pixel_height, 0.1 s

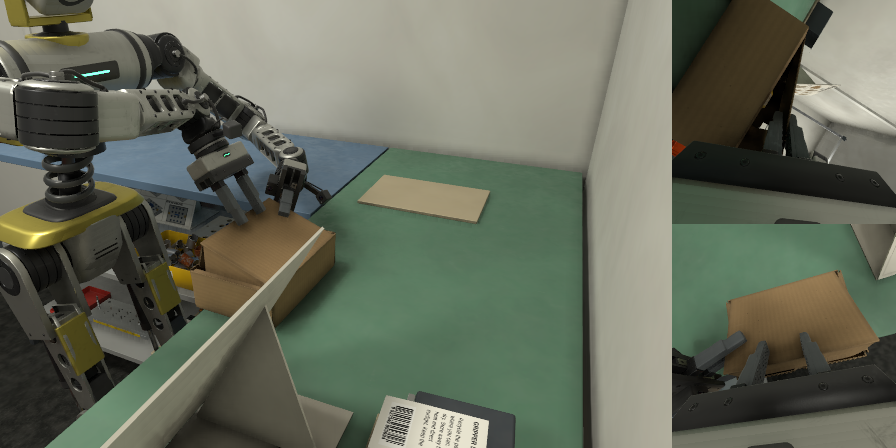R -154 376 822, 50 83 -26, -45 0 -89, 44. L -99 405 875, -3 16 -99, 29 -94 -16, 7. Base. Camera 511, 0 44 90, 100 0 0

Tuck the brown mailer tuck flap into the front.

R248212134500500500500 L282213107499500500493 B500500500
